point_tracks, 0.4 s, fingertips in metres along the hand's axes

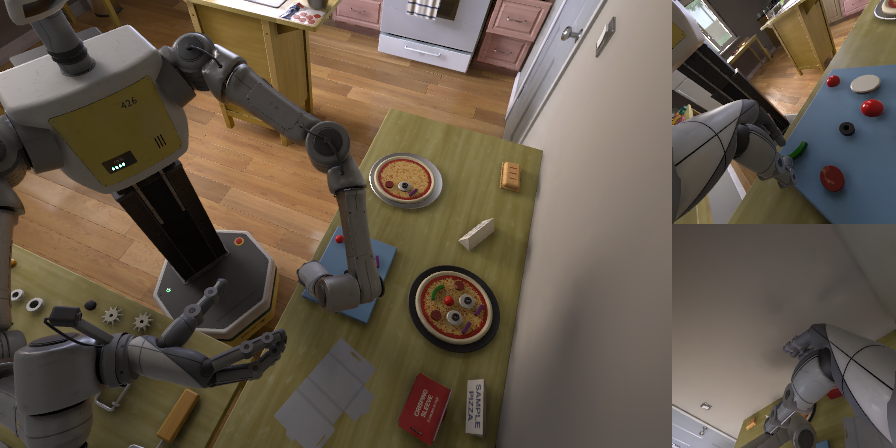R -124 120 501, 66 -52 54, 74 55 -37, 104, tips 9 -10 133, 25 112 135, 7 113 135, -11 113 131. L -51 173 1006, -2 52 85, 58 70 -42, 8, tips 17 -33 122, 18 -68 123, 7 -47 80, -11 -43 71. Camera 1831, 0 -54 -84
0: (166.1, 374.9, 0.436)
1: (217.4, 282.5, 0.524)
2: (275.9, 340.1, 0.478)
3 thumb: (0.009, -0.010, 0.133)
4 index: (0.025, 0.112, 0.135)
5 middle: (0.007, 0.113, 0.135)
6 ring: (-0.011, 0.113, 0.131)
10: (315.5, 267.3, 0.904)
11: (319.4, 289.4, 1.000)
12: (313.7, 281.5, 1.012)
13 thumb: (0.017, -0.033, 0.122)
14 index: (0.018, -0.068, 0.123)
15 middle: (0.007, -0.047, 0.080)
16 ring: (-0.011, -0.043, 0.071)

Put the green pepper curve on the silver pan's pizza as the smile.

0: (166.5, 374.9, 0.436)
1: (217.7, 282.5, 0.524)
2: (276.2, 340.1, 0.478)
10: (315.8, 270.6, 0.921)
11: (319.7, 292.1, 1.017)
12: (314.0, 284.3, 1.029)
13 thumb: (0.017, -0.034, 0.122)
15 middle: (0.007, -0.048, 0.080)
16 ring: (-0.011, -0.043, 0.070)
